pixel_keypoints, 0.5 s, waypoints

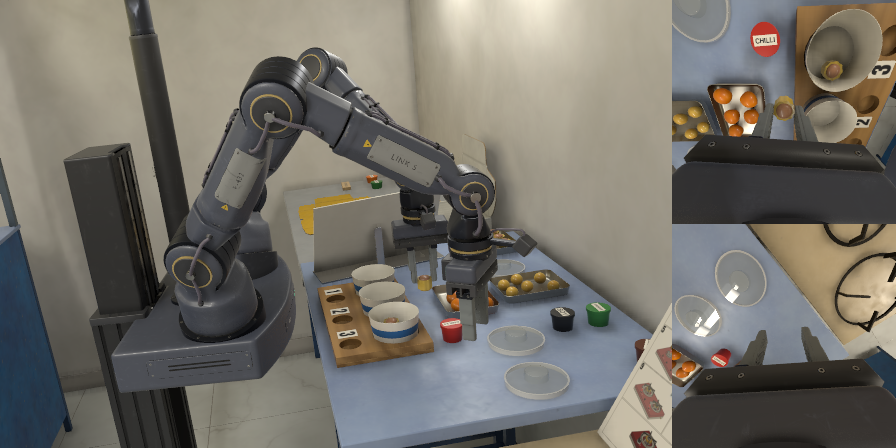R 223 160 1045, 12 95 30, -50 31 -81, 49. L 183 107 1357, 12 95 29, -99 12 2, 29. Base. Camera 1472, -11 -95 -29

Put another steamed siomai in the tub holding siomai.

R633543500 L550514429546604428567599433 B500500500
